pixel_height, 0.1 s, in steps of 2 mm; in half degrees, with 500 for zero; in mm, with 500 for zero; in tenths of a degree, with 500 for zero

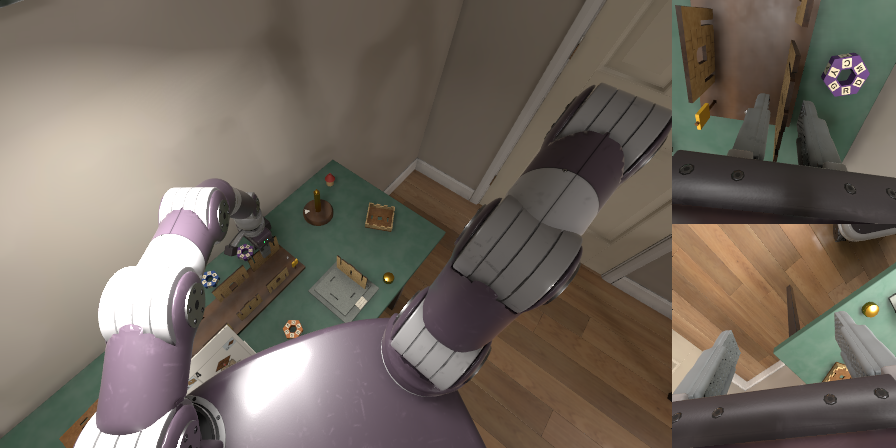R 379 701 367, 0 100 0, -94 0 -34, 94. L -224 860 460, 0 100 0, -75 0 66, 30. Base. Camera 1751, 0 84 54, 100 0 0

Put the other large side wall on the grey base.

R491250525500500500500 L262251437501500500500 B500500500
